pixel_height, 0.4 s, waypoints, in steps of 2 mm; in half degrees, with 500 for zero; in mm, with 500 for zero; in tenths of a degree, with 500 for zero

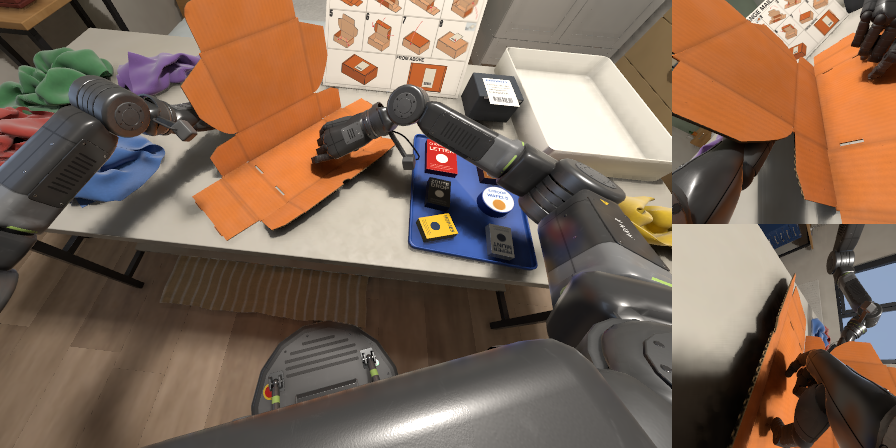R 1 455 446, -33 81 49, -86 -4 -51, 40, tips 9 11 120, 14 88 122, 6 44 74, -10 40 66, -21 39 60. L -266 432 440, 5 99 11, -39 12 -92, 28, tips 54 -105 74, 27 -142 99, 4 -153 102, -17 -144 98, -40 -122 85. Base. Camera 1247, 3 88 48, 100 -4 0

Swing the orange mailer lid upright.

R330159387499498496502t502499500i508501501m500500500r500500500l500500500 L225149412495522502501t502501500i500497496r500500500 B500500500
